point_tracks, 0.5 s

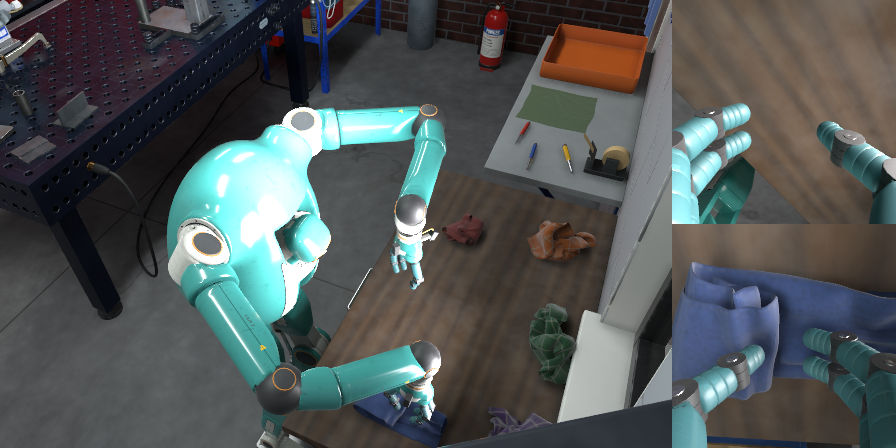R 164 432 1349, -5 68 73, 89 37 -27, 28, tips 0 -23 145, 12 22 146, -12 22 146. L 183 133 1500, 4 71 70, 42 62 -66, 49, tips 0 34 145, 12 -33 147, -12 -33 147. Base. Camera 2078, -4 -71 -70
0: (413.4, 384.4, 1.261)
1: (395.9, 404.0, 1.356)
2: (415.1, 413.5, 1.343)
3: (0.000, -0.023, 0.145)
4: (0.012, 0.022, 0.146)
5: (-0.012, 0.022, 0.146)
10: (407.6, 242.6, 1.415)
11: (412.4, 283.8, 1.477)
12: (399.0, 265.4, 1.523)
13: (0.000, 0.034, 0.145)
14: (0.012, -0.033, 0.147)
15: (-0.012, -0.033, 0.147)
base: (0.000, 0.000, 0.000)

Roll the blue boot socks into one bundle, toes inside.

0: (414.8, 384.2, 1.259)
1: (398.3, 404.7, 1.354)
2: (422.5, 415.7, 1.334)
3: (0.000, -0.029, 0.145)
4: (0.012, 0.028, 0.147)
5: (-0.012, 0.027, 0.146)
10: (407.6, 242.7, 1.415)
11: (412.5, 283.9, 1.476)
12: (399.0, 265.5, 1.523)
14: (0.012, -0.032, 0.147)
